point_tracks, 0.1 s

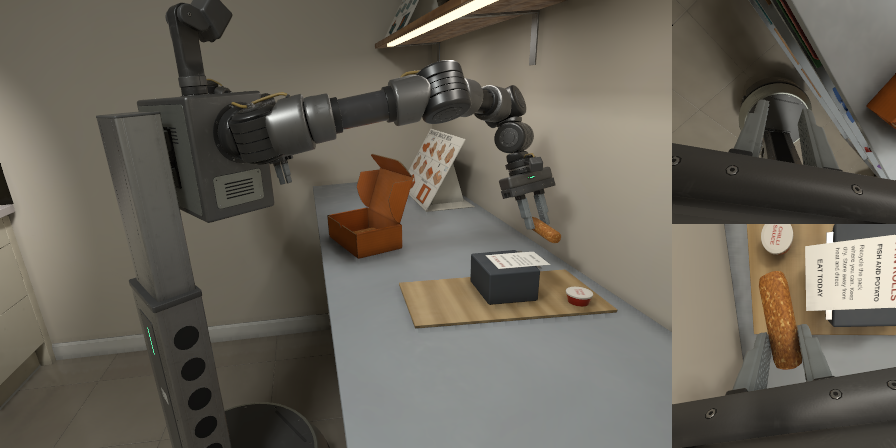R 477 -4 993, 26 97 0, -96 26 -14, 29. L -191 -164 1584, 26 95 18, 67 -4 -74, 32. Base. Camera 490, -8 -95 -31
0: (522.8, 172.3, 0.994)
1: (545.2, 218.5, 0.997)
2: (526.8, 223.8, 0.990)
10: (275.5, 148.4, 1.562)
11: (288.5, 178.8, 1.565)
12: (280.5, 180.4, 1.603)
base: (0.000, 0.000, 0.000)

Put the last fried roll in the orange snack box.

0: (499.1, 171.0, 1.013)
1: (519.3, 216.1, 1.025)
2: (504.3, 221.3, 1.009)
10: (275.6, 148.4, 1.563)
11: (288.5, 178.8, 1.565)
12: (280.6, 180.4, 1.604)
